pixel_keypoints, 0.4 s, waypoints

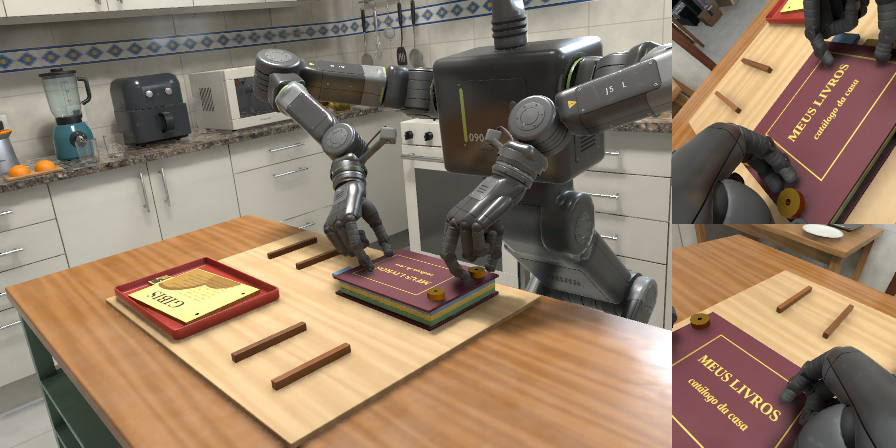R 69 55 977, 49 87 -1, -53 30 -79, 31, tips 17 15 124, 16 79 126, 6 44 72, -10 40 64, -21 39 58. L 209 64 873, 13 95 29, 95 -19 23, 31, tips 15 -24 124, 24 -70 125, 6 -70 125, -10 -40 66, -21 -39 60. Base. Camera 395, -12 -95 -29

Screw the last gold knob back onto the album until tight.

R506458502548542504532559500t498500500i500500500m500500499l500500500 L633447497641552518633573477t500500500i500500500m500500500r500500500l500500500 B500500500
